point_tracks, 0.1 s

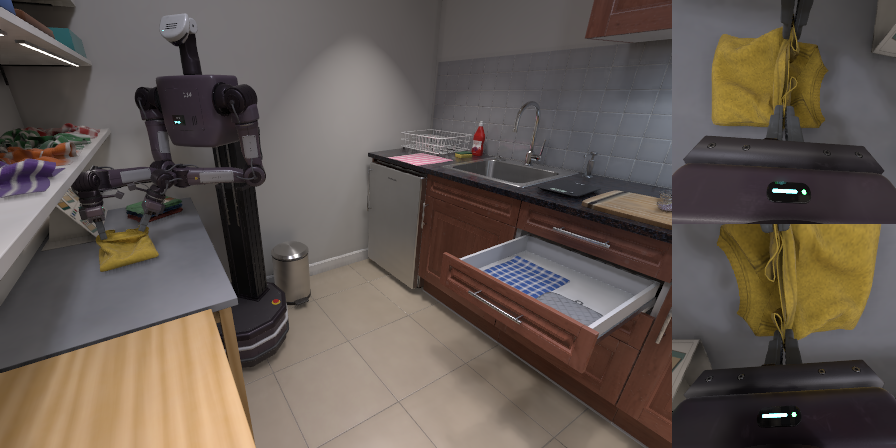R -867 44 1202, 2 92 38, 57 30 -76, 4. L -761 14 1266, -42 91 5, -57 -31 76, 4. Base. Camera 1356, -2 -92 -39
0: (92.3, 204.3, 1.156)
1: (102.2, 233.8, 1.211)
2: (102.3, 235.9, 1.192)
10: (152.8, 198.8, 1.259)
11: (140.7, 225.7, 1.275)
12: (141.4, 227.7, 1.257)
base: (0.000, 0.000, 0.000)

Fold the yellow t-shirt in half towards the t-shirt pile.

0: (93.2, 205.4, 1.169)
1: (103.0, 234.8, 1.221)
2: (103.1, 236.6, 1.204)
10: (153.1, 200.0, 1.273)
11: (141.2, 227.1, 1.286)
12: (141.8, 228.6, 1.269)
